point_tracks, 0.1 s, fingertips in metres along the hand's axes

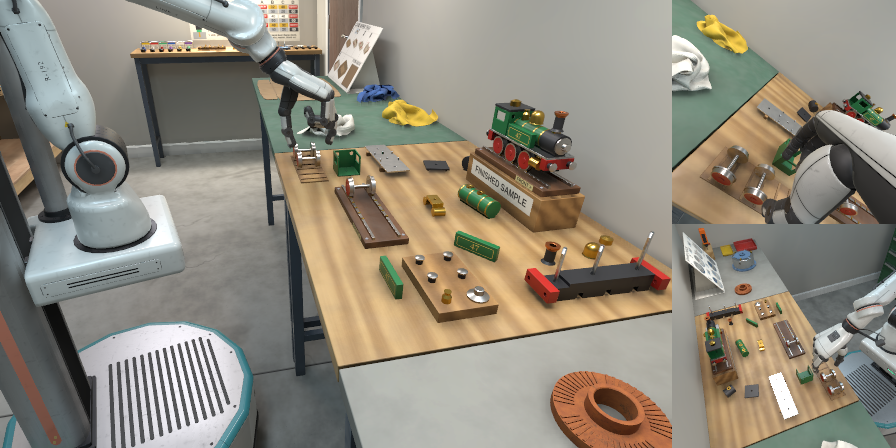R -62 -212 1058, 1 88 48, 98 -11 19, 47, tips 21 19 177, 21 113 178, 9 62 105, -14 58 94, -31 56 85. Base. Camera 1260, 1 -88 -48
0: (307.9, 87.6, 1.001)
1: (296.6, 138.5, 1.052)
2: (323.0, 136.5, 1.065)
3 thumb: (0.021, 0.019, 0.177)
4 index: (0.021, 0.113, 0.178)
5 middle: (0.009, 0.062, 0.105)
6 ring: (-0.014, 0.058, 0.094)
7 little: (-0.031, 0.056, 0.085)
base: (0.000, 0.000, 0.000)

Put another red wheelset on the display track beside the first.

0: (306.6, 91.9, 1.014)
1: (294.6, 141.6, 1.065)
2: (320.7, 140.0, 1.078)
6 ring: (-0.014, 0.058, 0.093)
7 little: (-0.030, 0.056, 0.085)
